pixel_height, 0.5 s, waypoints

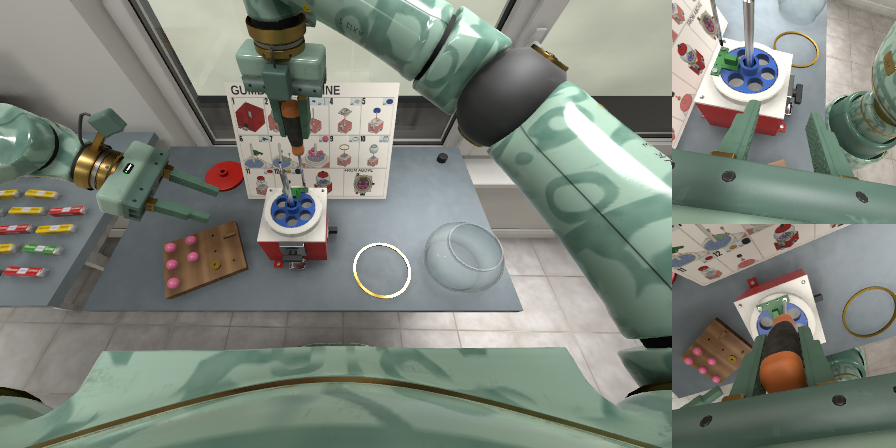R -73 256 343, -1 100 0, 99 1 -13, 29. L -228 321 230, 80 60 -1, -1 0 -100, 46. Base. Head 0 60. Camera 557, 0 86 50, 100 0 0

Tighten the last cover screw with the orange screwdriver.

R293129300501372500490 L205202236 B500500500
